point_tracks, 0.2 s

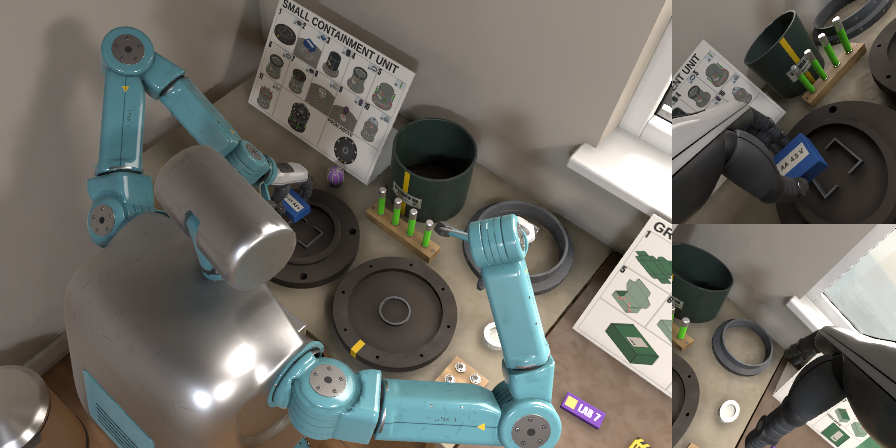R 284 64 1163, 0 57 82, 67 -61 43, 96, tips 15 -12 123, 21 106 124, 4 106 125. L -94 -48 1480, -1 58 82, -76 52 -38, 42, tips 15 -17 124, 21 -74 126, 4 -74 125. Base. Camera 2050, 0 -57 -82
0: (516.1, 219.9, 1.065)
1: (481.3, 282.2, 1.138)
2: (519.6, 239.5, 1.187)
3: (0.015, -0.012, 0.123)
4: (0.021, 0.106, 0.124)
5: (0.004, 0.106, 0.125)
10: (289.9, 165.4, 1.382)
11: (280.8, 208.1, 1.469)
12: (303.2, 193.7, 1.492)
13: (0.015, -0.017, 0.124)
14: (0.021, -0.074, 0.126)
15: (0.004, -0.074, 0.125)
base: (0.000, 0.000, 0.000)

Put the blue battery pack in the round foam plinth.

0: (516.2, 219.9, 1.064)
1: (481.2, 282.2, 1.138)
2: (519.5, 239.4, 1.187)
10: (298.7, 180.8, 1.404)
11: (293.1, 221.1, 1.492)
12: (308.3, 208.6, 1.512)
13: (0.016, -0.031, 0.122)
14: (0.020, -0.066, 0.124)
15: (0.004, -0.069, 0.124)
